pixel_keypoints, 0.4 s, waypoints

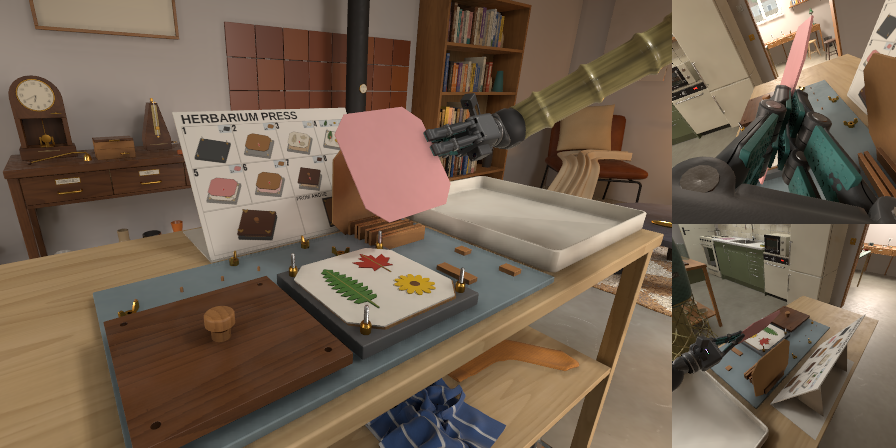R 185 -152 728, -82 25 -51, -43 31 85, 1. Base. Camera 1140, 1 -94 -34

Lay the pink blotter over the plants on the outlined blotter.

R633389440592407445588417438 B500500500
